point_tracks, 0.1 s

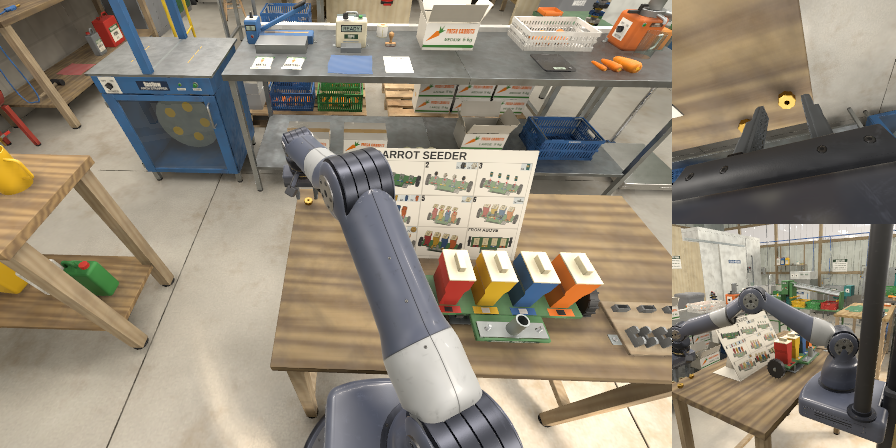R -90 -90 934, 1 47 88, -100 0 1, 44. Base. Camera 715, 0 -65 -76
0: (302.0, 169.6, 0.829)
1: (316.3, 194.0, 0.934)
2: (295.8, 194.0, 0.935)
base: (0.000, 0.000, 0.000)

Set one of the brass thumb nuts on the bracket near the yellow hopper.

0: (302.0, 170.4, 0.856)
1: (315.9, 193.3, 0.963)
2: (296.0, 193.3, 0.963)
